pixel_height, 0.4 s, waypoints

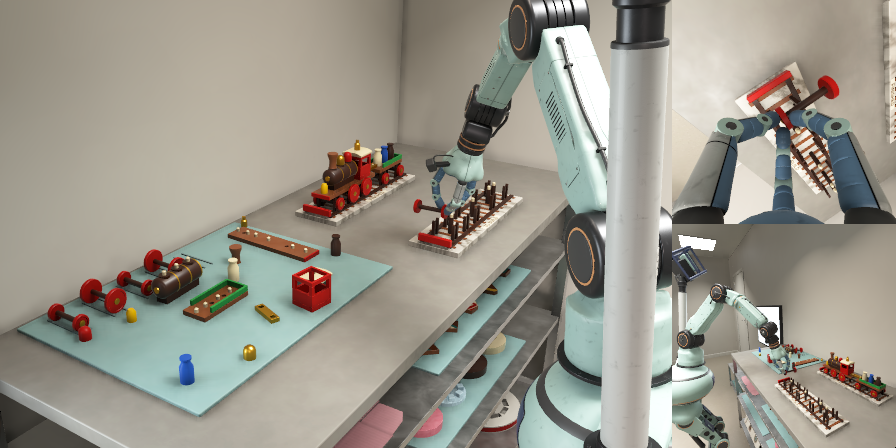R 255 579 1488, -21 95 21, 5 -21 98, 12, tips 0 -14 146, 14 8 146, -12 6 145. Base. Camera 683, 0 39 92, 100 -1 0

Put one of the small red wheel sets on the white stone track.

R462207096502502501497t500501500i497498499m501500500 B500500500
